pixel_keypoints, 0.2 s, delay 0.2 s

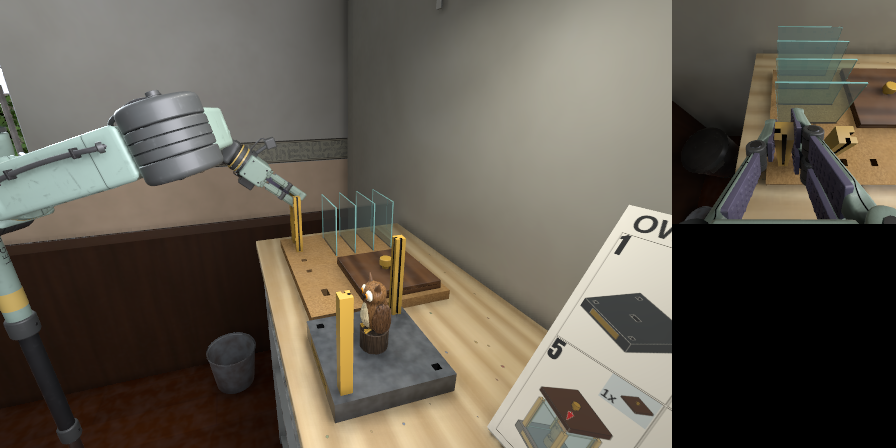R -104 -69 846, 74 51 44, 30 33 -90, 14. Base. Camera 378, -1 -94 -35

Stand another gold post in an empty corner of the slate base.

R422373454463418453465422460
